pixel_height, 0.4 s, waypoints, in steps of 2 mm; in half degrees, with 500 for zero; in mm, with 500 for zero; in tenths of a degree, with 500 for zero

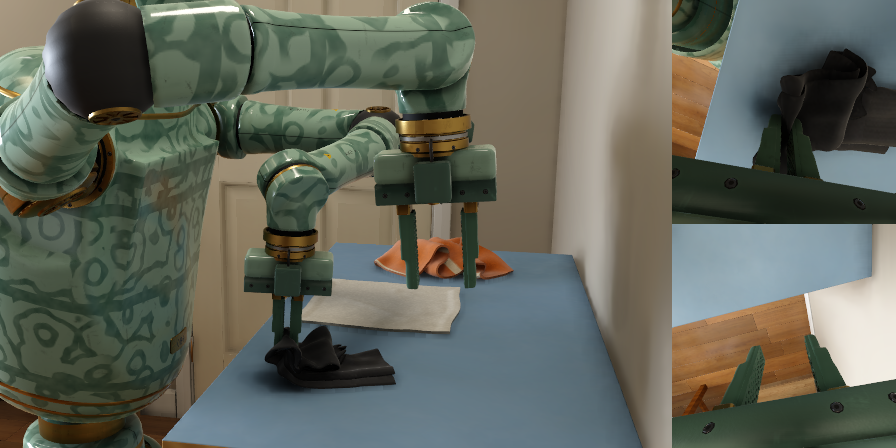R 103 206 747, 8 100 -2, 98 -8 -20, 43. L -63 369 996, -5 100 1, 100 5 1, 8. Base. Camera 1217, 0 21 98, 100 -1 0

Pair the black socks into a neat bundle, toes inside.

R440274505 L330313443498495524496 B500500500
